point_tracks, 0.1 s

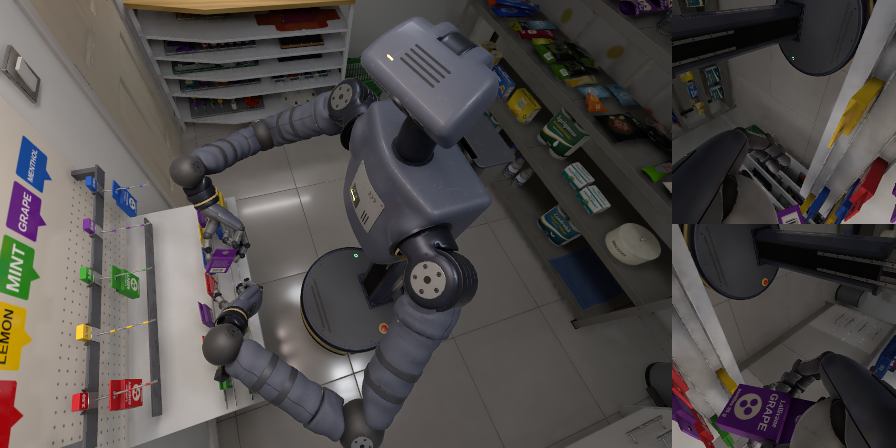R -285 81 763, -14 99 6, 81 8 59, 47, tips 15 15 124, 24 78 125, 6 78 125, -10 41 57, -21 40 52. L -264 170 773, -65 -33 68, -73 4 -68, 63, tips 15 -7 124, 24 -85 125, 6 -86 126, -10 -41 62, -21 -40 56. Base. Camera 948, 9 -47 -88
0: (227.8, 208.0, 0.757)
1: (207.9, 254.9, 0.744)
2: (235.4, 255.4, 0.783)
3: (0.015, 0.015, 0.124)
4: (0.024, 0.078, 0.125)
5: (0.006, 0.078, 0.125)
6: (-0.010, 0.041, 0.057)
7: (-0.021, 0.040, 0.052)
10: (253.8, 314.8, 0.692)
11: (215.5, 292.7, 0.745)
12: (246.8, 286.6, 0.802)
13: (0.015, -0.007, 0.124)
14: (0.024, -0.085, 0.125)
15: (0.006, -0.086, 0.126)
16: (-0.010, -0.041, 0.062)
17: (-0.021, -0.040, 0.056)
base: (0.000, 0.000, 0.000)

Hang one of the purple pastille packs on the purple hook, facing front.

0: (225.7, 204.7, 0.759)
1: (204.5, 249.7, 0.751)
2: (226.4, 252.5, 0.776)
3: (0.015, 0.027, 0.122)
4: (0.023, 0.071, 0.125)
5: (0.006, 0.071, 0.123)
6: (-0.010, 0.042, 0.056)
10: (265.9, 318.9, 0.711)
11: (222.6, 301.3, 0.751)
12: (251.0, 290.3, 0.812)
13: (0.015, -0.009, 0.124)
16: (-0.010, -0.041, 0.064)
17: (-0.021, -0.039, 0.058)
